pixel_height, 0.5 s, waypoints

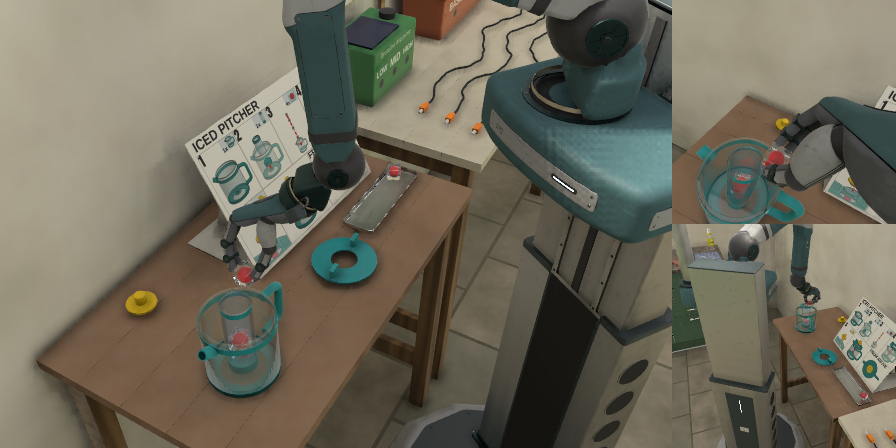R -142 766 781, -20 92 -34, -86 0 51, 25, tips 15 28 124, 21 68 125, 4 67 125. Base. Camera 974, 0 65 76, 100 0 0

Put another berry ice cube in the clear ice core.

R232282205500492500485t501513497i500492498m500495498 B500500500
